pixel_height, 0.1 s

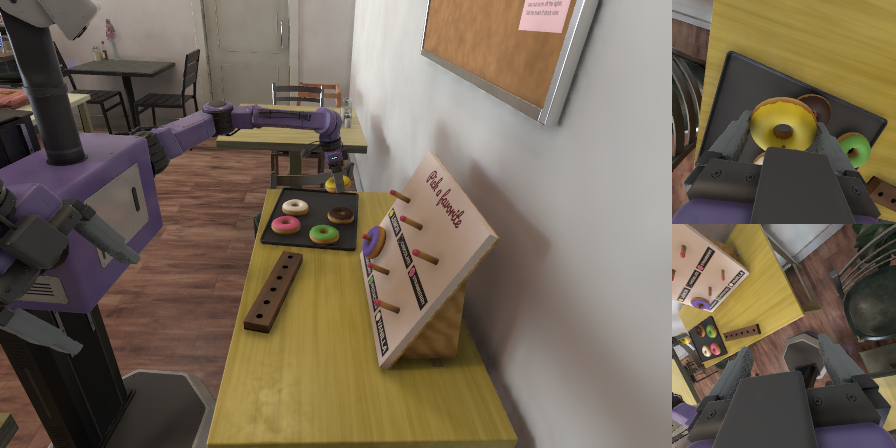R -238 286 321, 38 88 30, -24 40 -88, 94. L 36 543 1217, 22 97 3, 14 0 -99, 86. Camera 658, 3 50 87, 100 -5 0

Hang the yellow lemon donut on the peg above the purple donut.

R094295372500500500500 L341181143501502481497
